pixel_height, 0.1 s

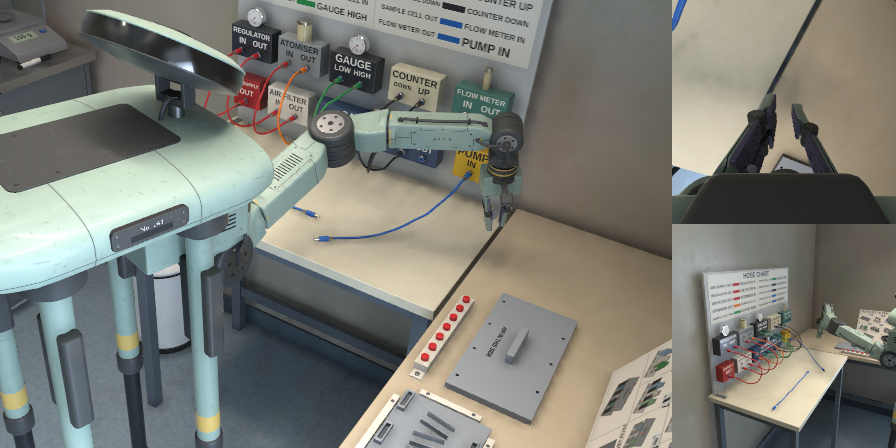R 435 866 1405, 13 97 20, 99 -13 -1, 20. Base. Camera 984, 4 54 84, 100 -8 0

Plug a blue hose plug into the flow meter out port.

R493218118500499500500 B500501500
